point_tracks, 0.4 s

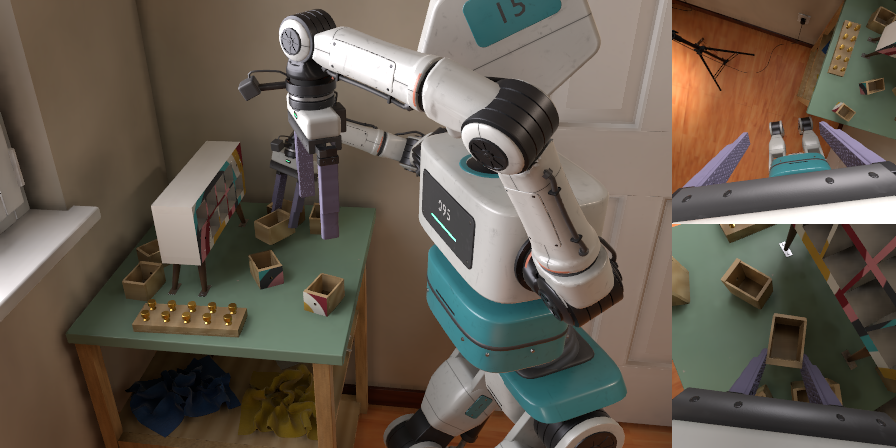R -132 -13 1667, -20 94 26, -71 -33 62, 57. L -27 -24 990, 4 87 50, -27 -47 84, 128. Base. Camera 1630, -4 -87 -49
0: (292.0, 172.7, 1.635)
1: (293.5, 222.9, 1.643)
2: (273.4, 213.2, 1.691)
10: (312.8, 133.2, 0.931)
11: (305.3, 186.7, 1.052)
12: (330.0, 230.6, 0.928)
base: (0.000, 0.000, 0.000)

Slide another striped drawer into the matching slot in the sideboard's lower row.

0: (285.9, 157.4, 1.576)
1: (273.3, 206.5, 1.600)
2: (272.9, 194.1, 1.658)
10: (312.8, 133.2, 0.930)
11: (305.4, 186.7, 1.052)
12: (330.0, 230.7, 0.928)
